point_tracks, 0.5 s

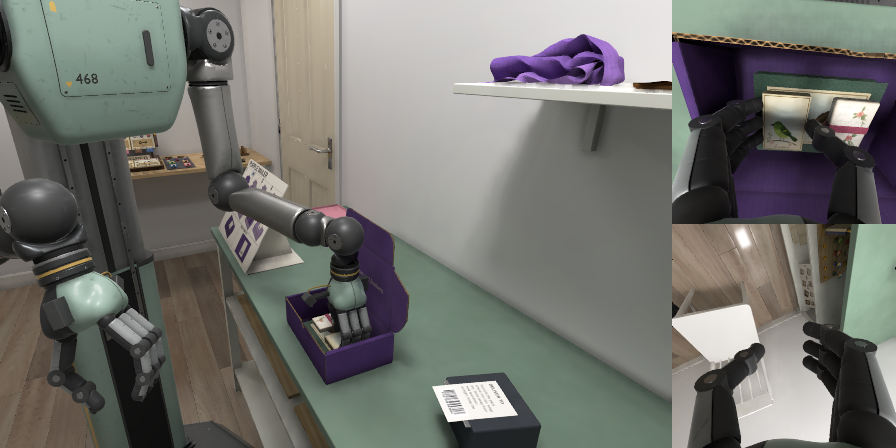R -266 202 503, 35 93 10, 93 -36 9, 44, tips 0 -32 145, 23 30 147, 0 30 147, -23 30 147. L 19 241 888, 0 93 36, -43 -32 84, 48, tips 0 34 145, 23 -32 147, 0 -32 146, -23 -31 146. Base. Camera 591, -1 -93 -36
0: (78.2, 298.2, 0.491)
1: (92.9, 397.7, 0.500)
2: (143.8, 377.0, 0.505)
3: (0.000, -0.032, 0.145)
4: (0.023, 0.030, 0.147)
5: (0.000, 0.030, 0.147)
6: (-0.023, 0.030, 0.147)
10: (343.7, 285.4, 0.845)
11: (336.8, 325.6, 0.917)
12: (350.8, 342.7, 0.860)
13: (0.000, 0.034, 0.145)
14: (0.023, -0.032, 0.147)
15: (0.000, -0.032, 0.146)
16: (-0.023, -0.031, 0.146)
base: (0.000, 0.000, 0.000)

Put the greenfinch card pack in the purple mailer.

0: (78.4, 298.2, 0.491)
1: (93.1, 397.6, 0.500)
2: (143.9, 377.1, 0.505)
10: (343.8, 285.4, 0.845)
11: (335.6, 324.1, 0.922)
12: (352.3, 344.6, 0.854)
13: (0.000, 0.041, 0.145)
14: (0.023, -0.038, 0.147)
15: (0.000, -0.038, 0.146)
16: (-0.023, -0.038, 0.146)
